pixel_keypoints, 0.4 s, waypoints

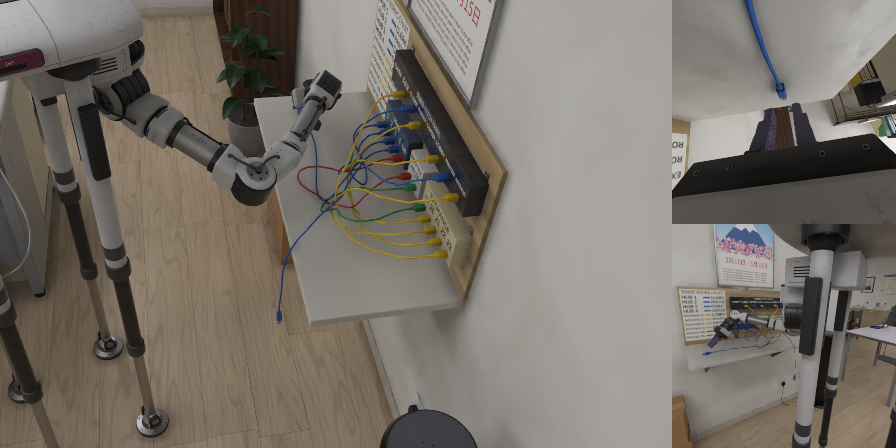R -92 -343 1995, -30 3 95, -94 19 -30, 24. Base. Camera 1988, 8 -72 -69

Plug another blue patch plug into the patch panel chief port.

R476317517472328516458331516 B500500500
